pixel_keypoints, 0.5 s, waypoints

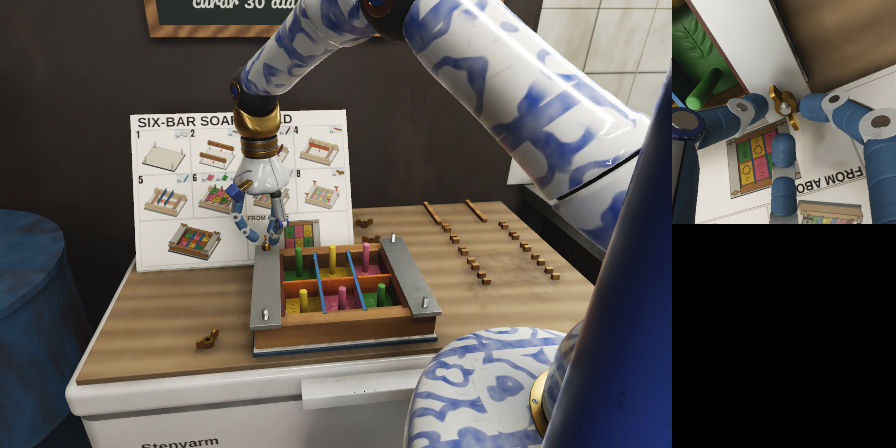R -125 16 794, -1 88 47, -67 -35 66, 26, tips 0 -21 147, 18 11 147, -18 10 147. Base. Camera 1336, 1 -89 -46

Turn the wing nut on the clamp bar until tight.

R426431510433530511428517507t500506500i495497500m505497500 B500500500
